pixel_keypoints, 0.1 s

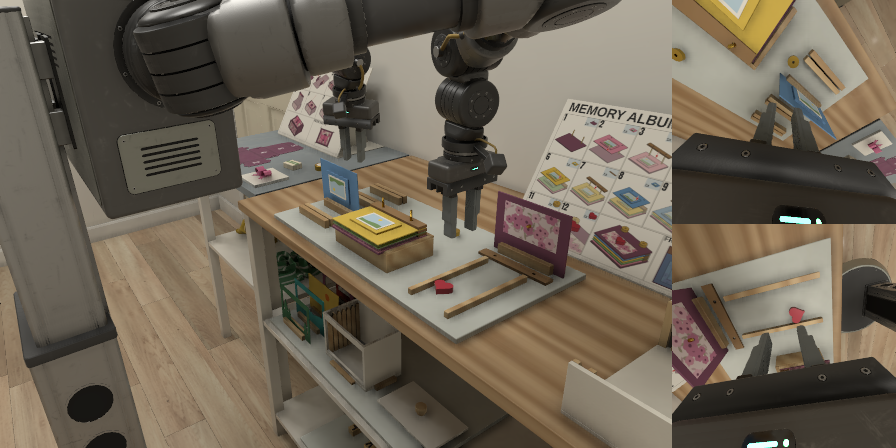R 208 3 885, 5 91 41, -84 26 -47, 36. L 40 -151 1157, 8 85 53, -88 -19 44, 23. Base. Camera 512, -5 -91 -41

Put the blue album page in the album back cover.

R626399500 L507308518499387512519387524 B500500500
